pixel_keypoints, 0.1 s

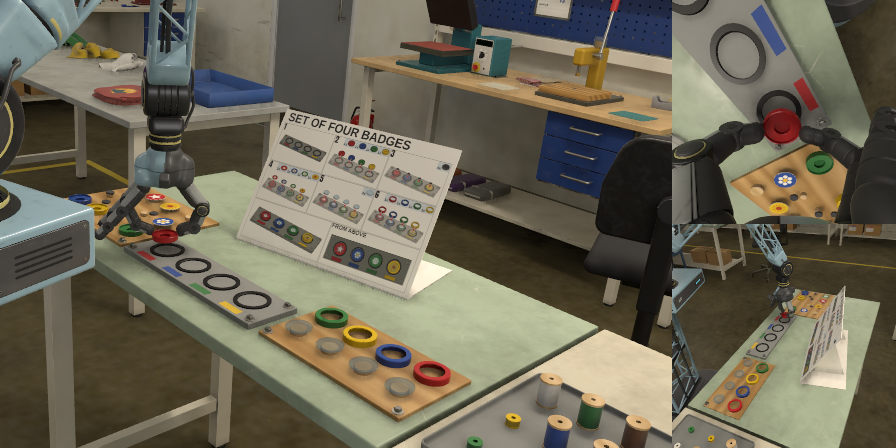R -341 18 1552, -9 93 34, -99 -3 -16, 42, tips 0 -36 158, 30 118 163, 0 29 160, -30 118 163. Camera 615, 9 -94 -34

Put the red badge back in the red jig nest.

R331434497345521496316520497t500501500i500501500m500498499r500500500
